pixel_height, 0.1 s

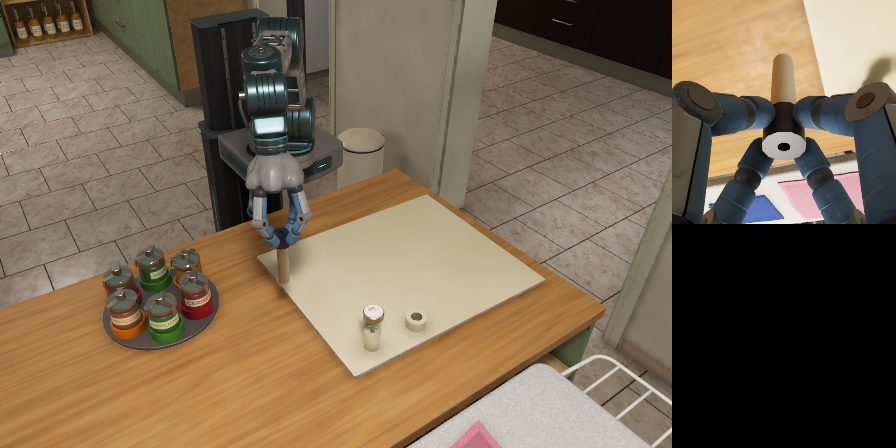R -100 630 843, 7 96 -27, 86 -20 -48, 25, tips 0 -22 156, 22 0 157, 0 22 157, -22 0 157. Base. Camera 847, 0 58 81, 100 0 0

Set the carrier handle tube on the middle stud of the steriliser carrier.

R250230221501503501486t500508496i484500493m500484492r515500492 B500500500
